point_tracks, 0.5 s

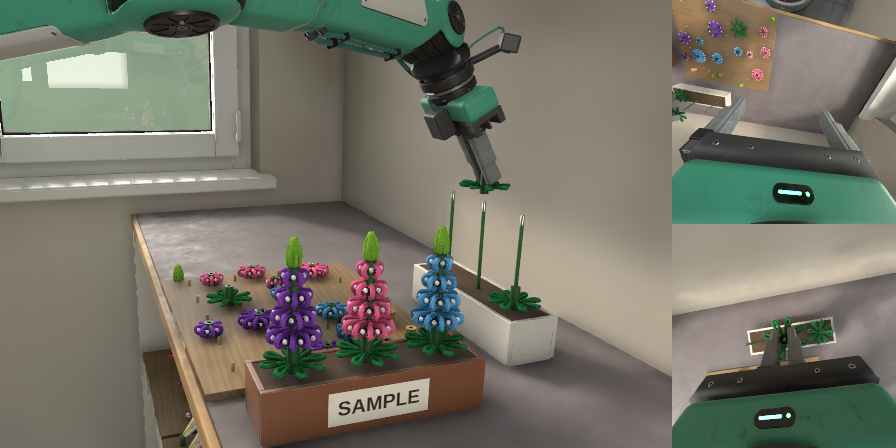R 203 -70 846, 44 81 39, 37 23 -90, 11. L -126 -342 1043, -2 97 25, -39 -24 89, 110. Base. Camera 358, 2 -97 -25
0: (452.7, 92.1, 0.800)
1: (479.0, 169.5, 0.860)
2: (492.4, 173.1, 0.832)
10: (258.6, -61.0, 1.013)
11: (248.4, 19.1, 1.101)
12: (270.7, 14.8, 0.985)
base: (0.000, 0.000, 0.000)

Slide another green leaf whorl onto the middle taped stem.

0: (452.5, 107.3, 0.803)
1: (481.1, 183.9, 0.859)
2: (489.7, 186.5, 0.841)
10: (258.2, -61.5, 1.013)
11: (248.1, 18.7, 1.100)
12: (270.4, 14.3, 0.985)
